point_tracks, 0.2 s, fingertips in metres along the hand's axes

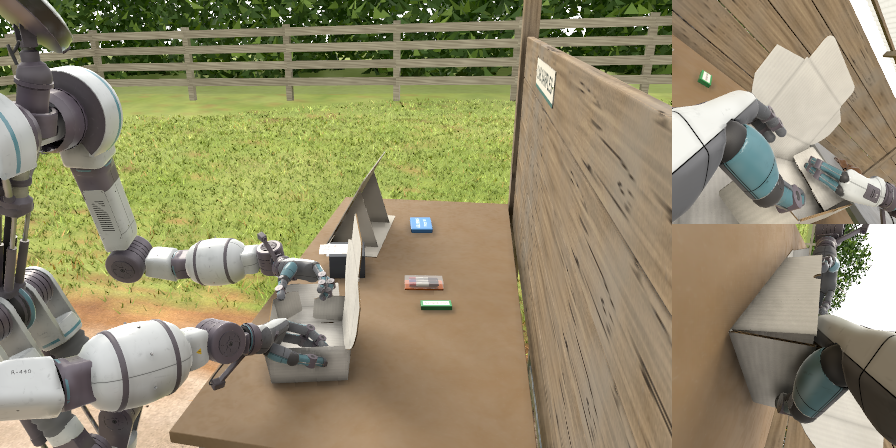R -39 292 1248, 90 42 16, 1 -39 92, 27, tips 15 33 152, 26 86 154, 6 76 152. L -89 178 1454, -4 50 -87, -98 14 12, 86, tips 22 -6 153, 30 -111 155, 6 -113 154. Base. Camera 758, -3 -94 -34
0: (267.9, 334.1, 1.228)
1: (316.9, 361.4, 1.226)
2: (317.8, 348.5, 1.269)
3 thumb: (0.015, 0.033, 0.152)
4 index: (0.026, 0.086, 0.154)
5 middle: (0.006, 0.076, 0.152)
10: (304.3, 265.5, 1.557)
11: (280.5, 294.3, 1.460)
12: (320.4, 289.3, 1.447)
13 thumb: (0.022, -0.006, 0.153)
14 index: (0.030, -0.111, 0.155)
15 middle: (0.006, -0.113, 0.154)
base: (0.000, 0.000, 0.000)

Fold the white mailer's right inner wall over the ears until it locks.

0: (271.5, 343.6, 1.234)
1: (319.2, 371.1, 1.237)
2: (319.9, 362.7, 1.267)
3 thumb: (0.024, 0.064, 0.143)
4 index: (0.029, 0.064, 0.148)
5 middle: (0.006, 0.071, 0.151)
10: (306.2, 266.5, 1.558)
11: (282.5, 295.2, 1.460)
12: (322.6, 290.4, 1.448)
13 thumb: (0.022, -0.005, 0.153)
15 middle: (0.005, -0.112, 0.154)
